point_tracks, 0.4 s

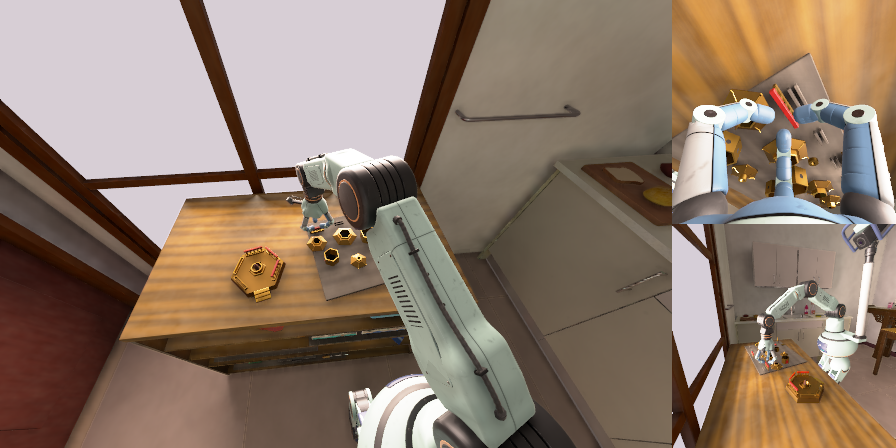R -74 8 860, 0 64 77, 69 -56 46, 24, tips 0 -20 132, 18 10 132, -17 10 132. Base. Head -6 50. Camera 715, 0 -64 -77
0: (313.3, 202.9, 0.768)
1: (311.5, 228.3, 0.850)
2: (319.9, 221.9, 0.871)
3: (0.000, -0.020, 0.132)
4: (0.018, 0.010, 0.132)
5: (-0.017, 0.010, 0.132)
base: (0.000, 0.000, 0.000)
head: (-0.106, 0.872)

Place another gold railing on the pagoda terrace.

0: (313.8, 207.1, 0.783)
1: (311.9, 231.9, 0.864)
2: (320.2, 225.4, 0.885)
5: (-0.018, 0.010, 0.132)
